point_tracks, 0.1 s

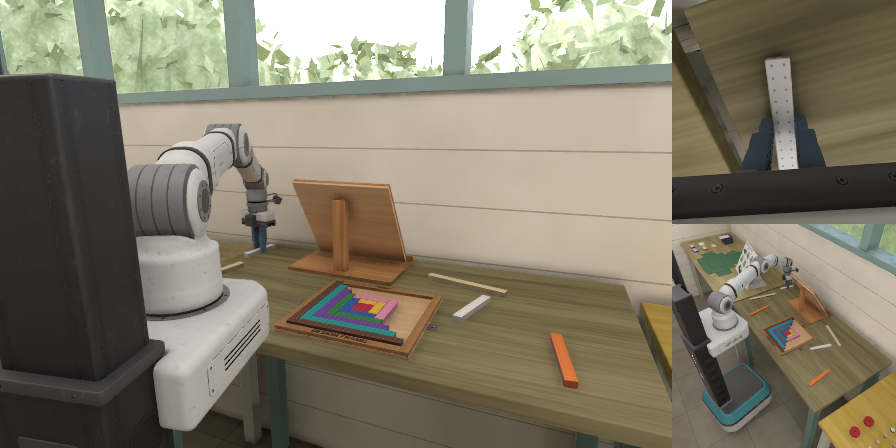R -253 74 1483, 2 97 24, 82 12 -56, 19. Base. Camera 440, -2 -97 -24
0: (256.8, 209.9, 1.454)
1: (254.7, 244.3, 1.494)
2: (263.3, 246.1, 1.472)
base: (0.000, 0.000, 0.000)

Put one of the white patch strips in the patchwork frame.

0: (256.7, 208.2, 1.453)
1: (256.6, 243.1, 1.487)
2: (261.1, 244.0, 1.476)
